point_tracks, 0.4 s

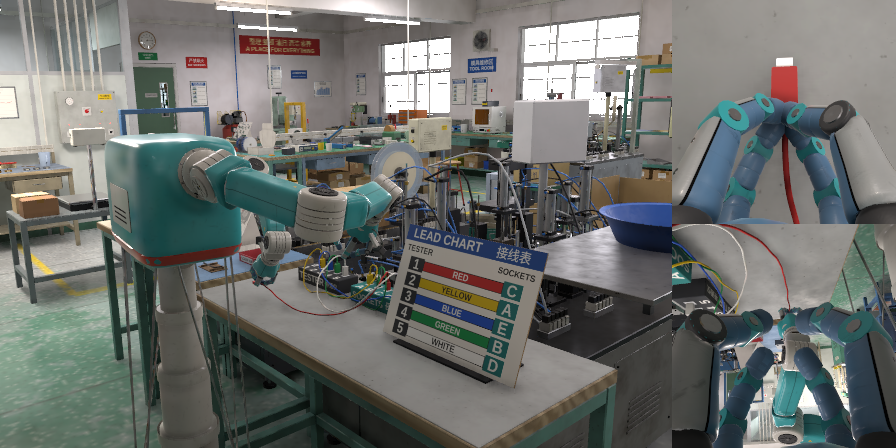R 28 66 1528, -39 65 66, -87 -49 -3, 25, tips 0 -19 123, 19 0 123, 0 19 123, -19 0 123. L -248 184 1925, -35 60 72, 34 -64 69, 0, tips 0 4 121, 6 0 122, 0 -8 121, -9 0 121. Base. Camera 628, -2 -98 -21
0: (365.8, 218.4, 1.449)
1: (353.6, 253.0, 1.529)
2: (338.5, 244.5, 1.528)
3: (0.000, -0.019, 0.123)
4: (0.019, 0.000, 0.123)
5: (0.000, 0.019, 0.123)
6: (-0.019, 0.000, 0.123)
10: (268.2, 259.1, 1.839)
11: (259.7, 277.5, 1.932)
12: (257.1, 281.8, 1.918)
13: (0.000, 0.004, 0.121)
14: (0.006, 0.000, 0.122)
15: (0.000, -0.008, 0.121)
16: (-0.009, 0.000, 0.121)
base: (0.000, 0.000, 0.000)

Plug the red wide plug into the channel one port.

0: (365.7, 218.3, 1.450)
1: (353.6, 253.0, 1.529)
2: (338.4, 244.4, 1.528)
3: (0.000, -0.018, 0.123)
4: (0.018, 0.000, 0.123)
5: (0.000, 0.020, 0.123)
10: (270.2, 227.4, 1.894)
11: (267.4, 256.8, 1.962)
12: (265.4, 259.9, 1.945)
13: (0.000, -0.012, 0.110)
14: (-0.019, 0.000, 0.102)
15: (0.000, 0.016, 0.103)
16: (0.016, 0.000, 0.103)
